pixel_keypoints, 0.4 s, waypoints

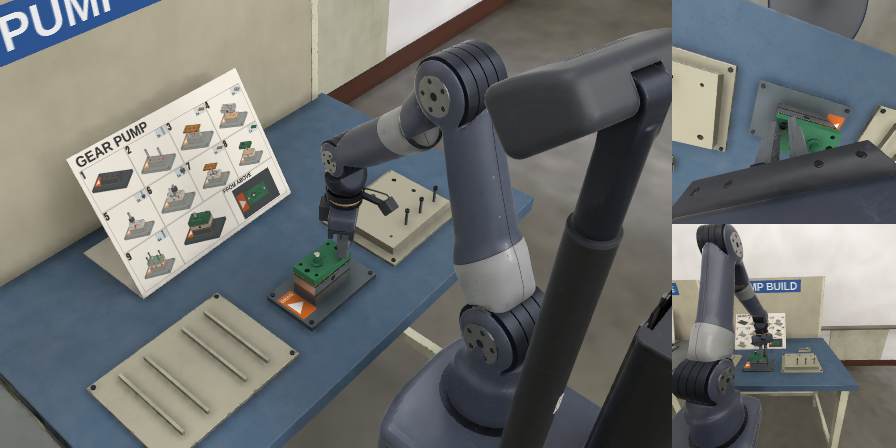R 14 46 1408, -1 74 67, -13 67 -73, 14. Base. Camera 1081, 2 -74 -67

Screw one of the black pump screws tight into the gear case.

R508463500501528497512542502 B500500500
